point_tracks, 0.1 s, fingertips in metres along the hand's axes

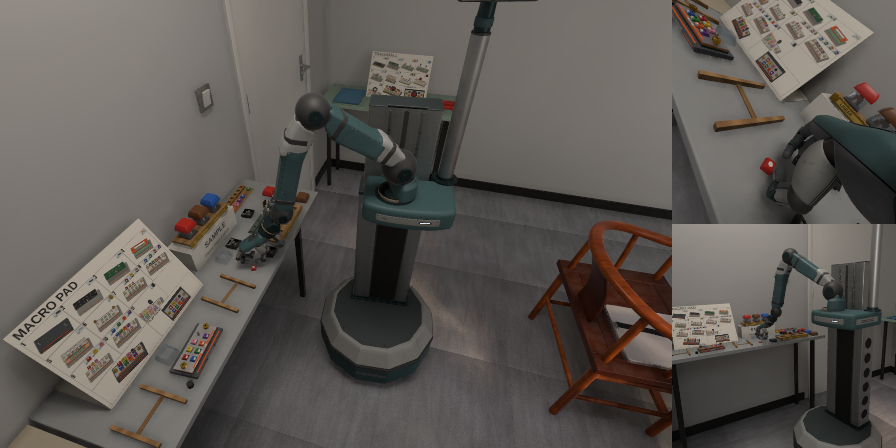R -299 141 1245, -5 78 62, -99 6 -15, 8, tips 17 30 107, 18 63 107, 6 43 74. Base. Camera 1691, 1 -76 -65
0: (248.2, 237.0, 1.171)
1: (255.7, 262.1, 1.247)
2: (247.8, 262.6, 1.243)
3 thumb: (0.017, 0.030, 0.107)
4 index: (0.018, 0.063, 0.107)
5 middle: (0.006, 0.043, 0.074)
base: (0.000, 0.000, 0.000)

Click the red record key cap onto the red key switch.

0: (248.7, 239.3, 1.173)
1: (256.1, 265.1, 1.246)
2: (248.1, 265.5, 1.243)
3 thumb: (0.017, 0.030, 0.106)
